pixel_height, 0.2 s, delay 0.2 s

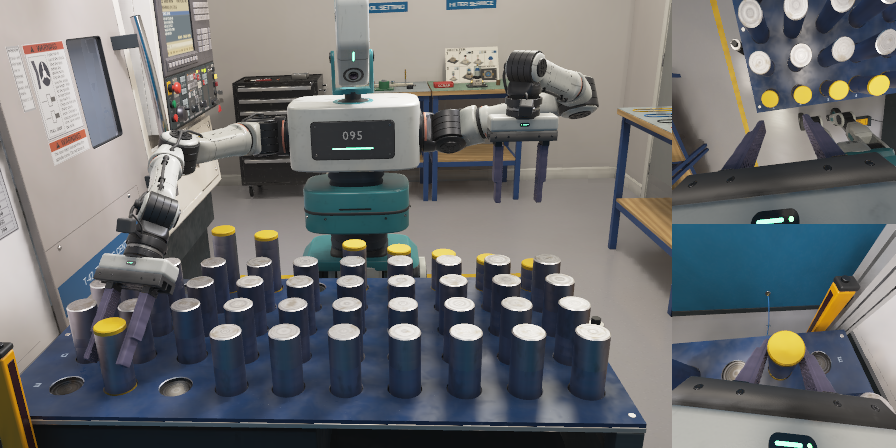R -385 514 856, -23 71 -67, -95 0 32, 51. L 357 387 1214, 0 100 0, -100 0 8, 70. Camera 579, -1 34 94, 100 4 0

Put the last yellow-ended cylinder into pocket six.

R106346083500500500485 L516195193
